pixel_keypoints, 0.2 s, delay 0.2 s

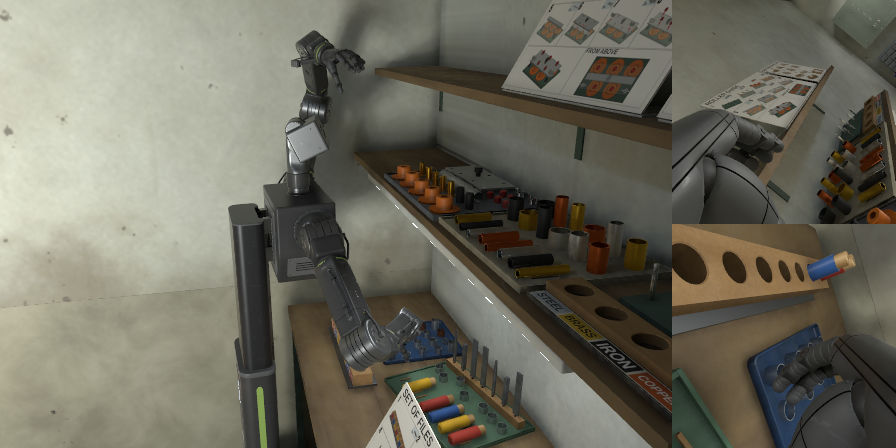R 198 400 1728, 34 81 47, -50 -27 82, 47, tips 13 10 105, 20 69 106, 5 69 105, -8 34 55, -18 33 50. L 30 -379 1491, 43 89 -16, -36 34 87, 81, tips 13 10 103, 18 -89 104, 3 -90 105, -11 -90 102, -24 -88 86. Base. Camera 1816, -2 -95 -32

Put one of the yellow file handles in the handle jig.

R583659485591720470579706473t500500500i500501500m500499500r500500500l500500500 L491228500503300500518268500 B500500500
